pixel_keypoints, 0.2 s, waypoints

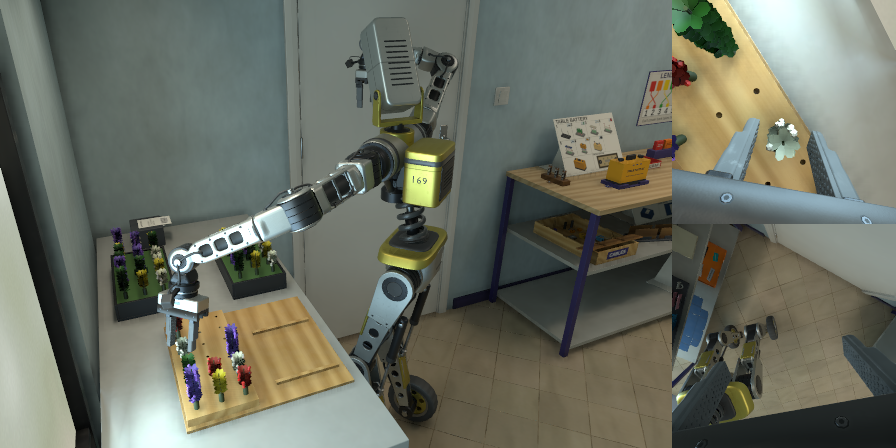R 115 -462 1902, 0 91 41, 45 -37 81, 110. L -367 283 1197, -10 98 18, -93 -15 33, 48. Base. Camera 839, 0 -91 -41

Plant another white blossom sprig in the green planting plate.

R530267500 L348604500342674494350677506 B500500500
